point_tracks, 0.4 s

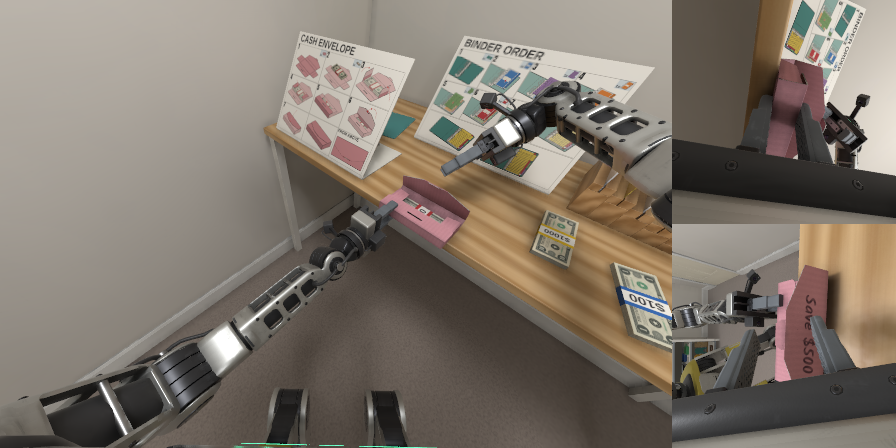R 246 -121 516, -79 48 39, 38 -12 92, 53. L 133 -32 570, 71 -53 46, -1 -65 -76, 24. Base. Camera 1200, 0 -66 -75
0: (505.3, 133.6, 0.469)
1: (448.0, 166.2, 0.483)
2: (446.1, 169.4, 0.549)
10: (356.4, 237.4, 0.515)
11: (391.2, 203.2, 0.553)
12: (388.1, 215.9, 0.587)
base: (0.000, 0.000, 0.000)

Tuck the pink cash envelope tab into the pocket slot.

0: (509.8, 150.4, 0.477)
1: (446.1, 165.1, 0.493)
2: (447.3, 177.2, 0.557)
10: (356.5, 237.3, 0.515)
11: (390.9, 204.5, 0.557)
12: (388.5, 214.5, 0.583)
